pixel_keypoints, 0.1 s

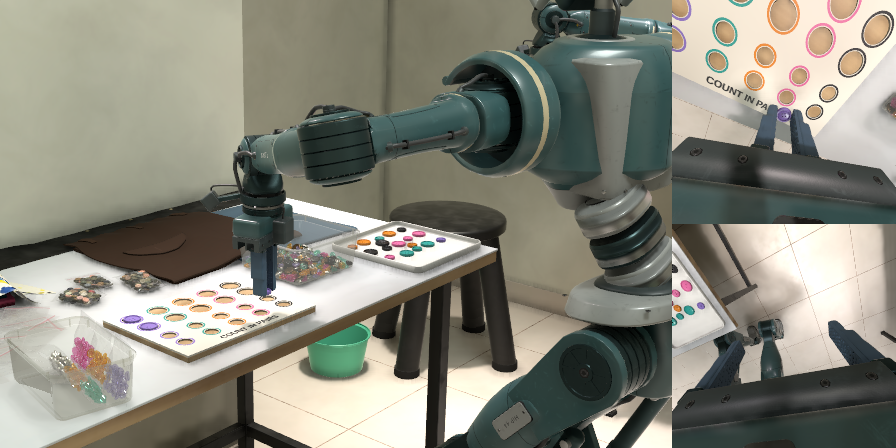R 416 -203 2024, -1 96 28, 78 -17 60, 110. L -112 96 1570, -1 95 30, 42 -27 87, 19. Base. Camera 602, 1 -96 -29

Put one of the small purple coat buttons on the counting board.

R708259500 L394488481401594480390605482 B500500500
